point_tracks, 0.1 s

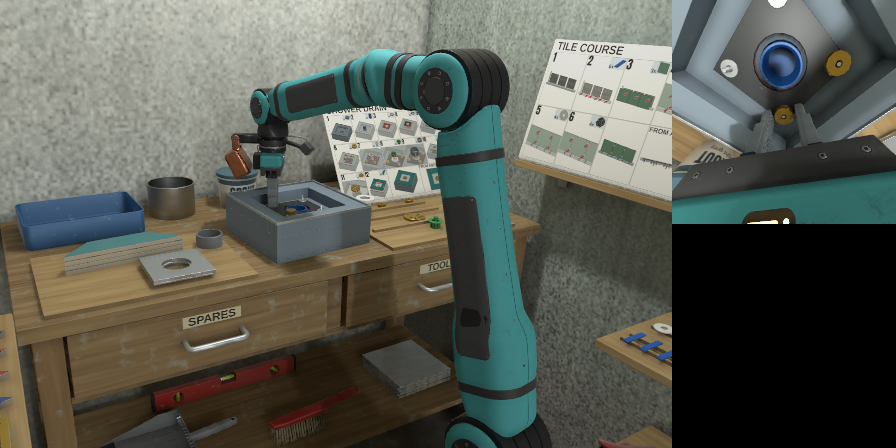R -152 -59 1422, -3 94 34, 0 34 -94, 31. Camera 517, 3 -94 -34
0: (271.8, 149.8, 1.381)
1: (273.1, 195.5, 1.446)
2: (271.0, 201.8, 1.398)

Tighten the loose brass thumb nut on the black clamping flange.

0: (272.0, 149.8, 1.383)
1: (266.9, 196.0, 1.442)
2: (277.7, 201.4, 1.404)
